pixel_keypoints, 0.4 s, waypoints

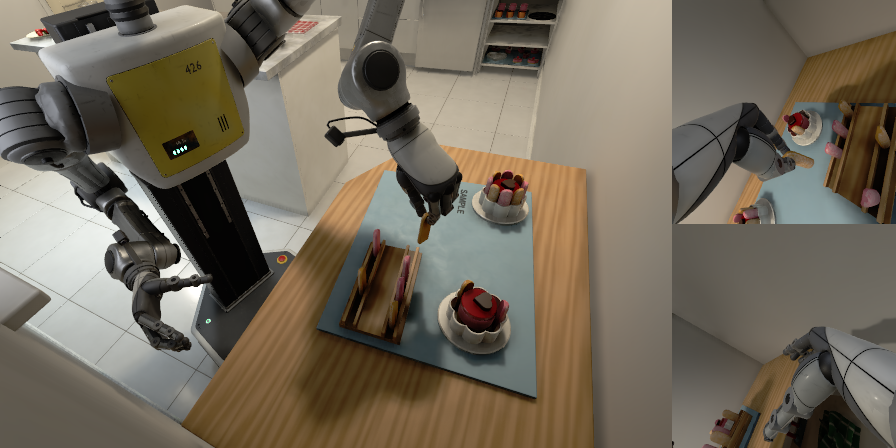R -261 149 605, 99 0 -17, -11 76 -64, 104, tips 9 -10 133, 25 112 135, 7 113 135, -11 113 131. L 151 -17 556, 26 57 78, -56 -57 60, 0, tips 17 -40 135, 17 -62 136, 7 -47 74, -11 -45 66. Base. Camera 1420, -9 -69 -72

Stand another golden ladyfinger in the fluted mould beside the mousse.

R299617501368576500342670500 L609407460611487455615499451t501493498i501507498m500500500r500500500 B500500500
